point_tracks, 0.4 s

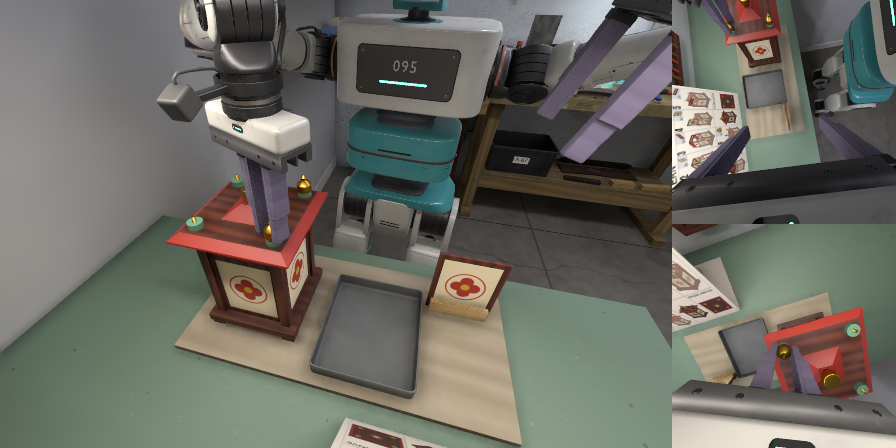R -91 5 443, -1 79 62, -76 -41 50, 25. L 280 -122 385, -30 69 66, 29 -59 75, 128. Base. Camera 552, 1 -78 -62
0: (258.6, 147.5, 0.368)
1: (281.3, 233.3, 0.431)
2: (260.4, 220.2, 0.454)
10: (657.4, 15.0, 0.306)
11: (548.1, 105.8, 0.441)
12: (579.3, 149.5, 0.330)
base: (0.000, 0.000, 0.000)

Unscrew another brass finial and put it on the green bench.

0: (259.1, 147.3, 0.369)
1: (284.4, 223.9, 0.448)
2: (256.6, 228.1, 0.439)
10: (657.2, 14.9, 0.306)
11: (548.0, 105.6, 0.441)
12: (579.2, 149.2, 0.330)
